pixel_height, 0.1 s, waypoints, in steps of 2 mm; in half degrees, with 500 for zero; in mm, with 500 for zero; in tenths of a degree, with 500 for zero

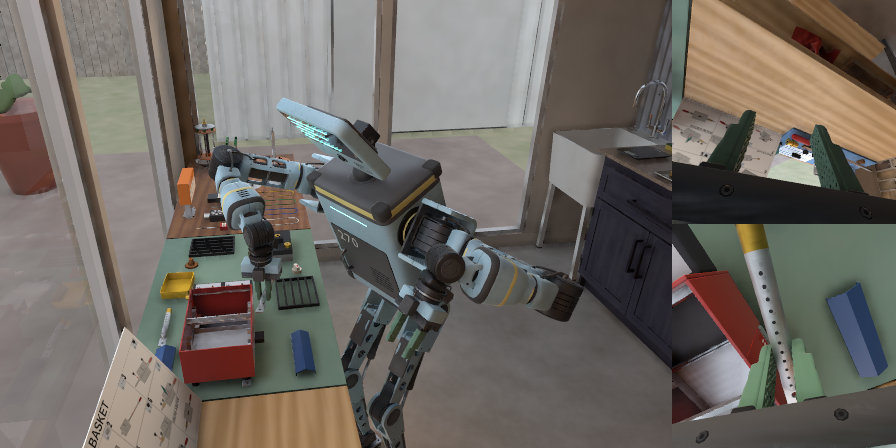R -220 888 1302, 1 100 0, 99 -1 -11, 17. L 137 752 910, -45 87 -23, 46 0 -89, 54. Base. Camera 1840, 0 45 90, 100 0 0

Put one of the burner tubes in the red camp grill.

R245290484500549500483 L398343544500499500500 B500500500
